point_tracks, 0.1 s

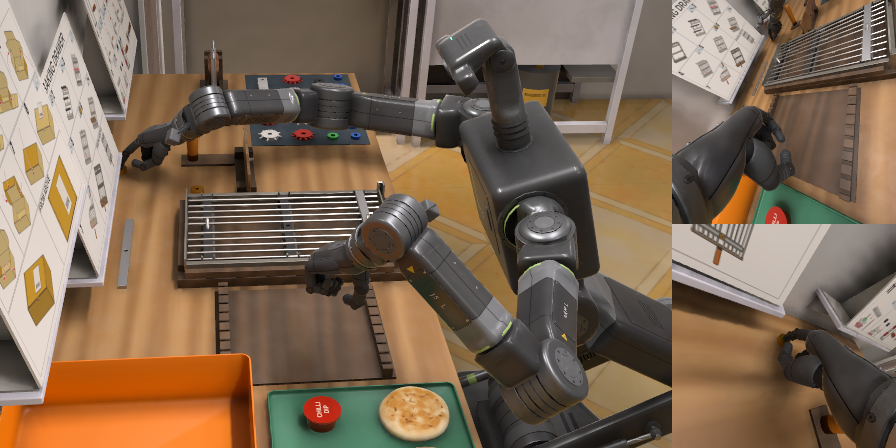R -385 -104 1929, -20 79 57, -90 -38 21, 0, tips 32 78 94, 30 114 119, 5 40 64, -10 37 59, -22 37 55. L 5 119 1415, -4 84 55, 73 40 -56, 5, tips 17 -32 106, 18 -61 108, 7 -43 74, -10 -40 66, -21 -40 59. Base. Camera 1803, 5 -84 -54
0: (155.5, 124.3, 1.860)
1: (154.8, 175.1, 1.927)
2: (146.6, 171.6, 1.931)
3: (0.032, 0.078, 0.094)
4: (0.030, 0.114, 0.119)
5: (0.005, 0.040, 0.064)
6: (-0.010, 0.037, 0.059)
7: (-0.022, 0.037, 0.055)
10: (341.8, 235.7, 1.350)
11: (344.0, 304.2, 1.408)
12: (332.2, 297.0, 1.422)
13: (0.017, -0.032, 0.106)
14: (0.018, -0.061, 0.108)
15: (0.007, -0.043, 0.074)
16: (-0.010, -0.040, 0.066)
17: (-0.021, -0.040, 0.059)
base: (0.000, 0.000, 0.000)

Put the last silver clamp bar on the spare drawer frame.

0: (162.9, 126.3, 1.862)
1: (162.8, 177.2, 1.929)
2: (154.6, 173.8, 1.933)
3: (0.033, 0.078, 0.094)
4: (0.028, 0.106, 0.122)
6: (-0.009, 0.037, 0.059)
10: (341.6, 235.8, 1.350)
11: (343.9, 304.2, 1.408)
12: (332.0, 297.0, 1.422)
13: (0.018, -0.032, 0.106)
17: (-0.022, -0.040, 0.059)
